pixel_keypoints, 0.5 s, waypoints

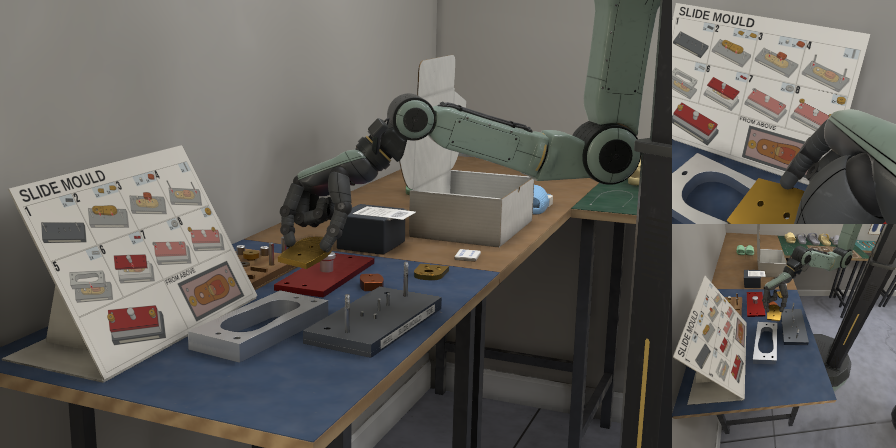R -43 24 1591, -21 96 -20, -90 -11 41, 27, tips 19 26 148, 19 90 150, 8 54 76, -13 51 68. Base. Camera 545, 0 -97 -24

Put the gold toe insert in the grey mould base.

R488416499481521501464518497t502522495i503479495m500499501r500500500 B496500463
